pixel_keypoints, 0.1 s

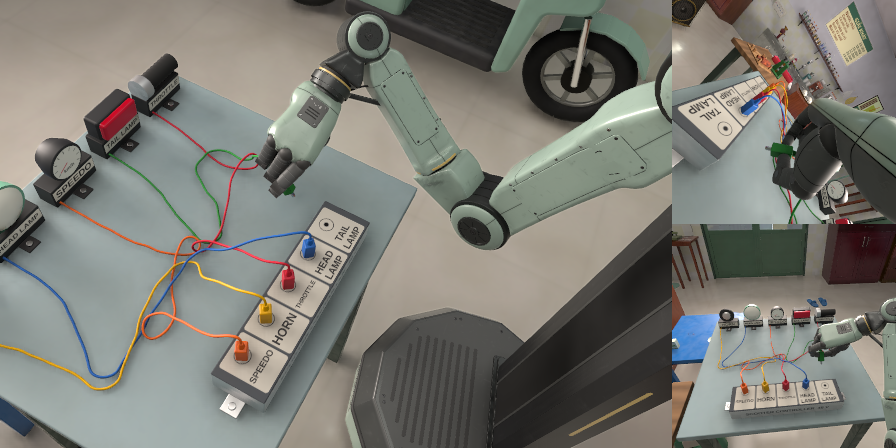R -92 -63 914, -48 59 65, -32 57 -76, 3, tips 21 39 129, 24 70 132, 8 53 76, -14 51 68. Base. Camera 827, 13 -55 -83

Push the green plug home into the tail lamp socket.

R493371499451437491447447494t504520490i504480488m500500500r500500500 B500500500
